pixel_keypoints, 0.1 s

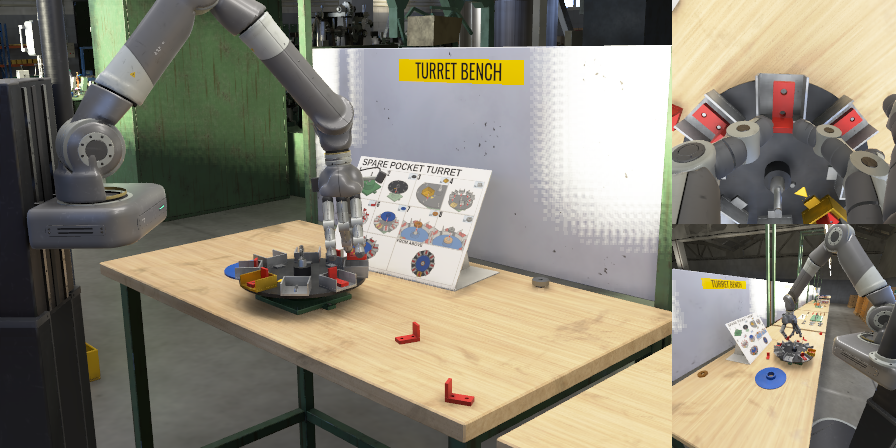R 27 39 1801, 12 98 18, -7 19 -98, 16, tips 0 -22 175, 30 98 175, 0 17 177, -30 95 176. Base. Camera 1450, -3 -97 -23

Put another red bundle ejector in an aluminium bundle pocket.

R505458502511534499510537507t500515494i500500500m500476489r500500500 B500500500
